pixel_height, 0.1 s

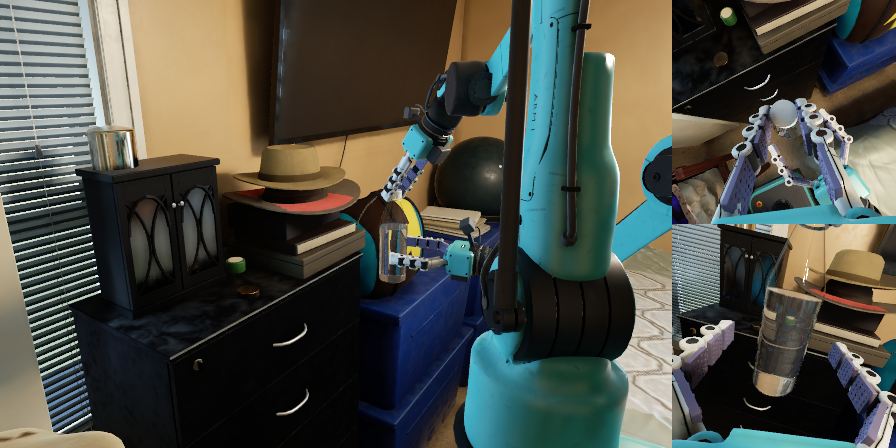R 140 347 959, -91 0 42, 42 0 91, 111. L 128 215 963, -37 82 44, 77 0 64, 30. Camera 498, 0 29 96, 100 0 0

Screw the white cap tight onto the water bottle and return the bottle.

R399248151500500500505 L375185289500499500488
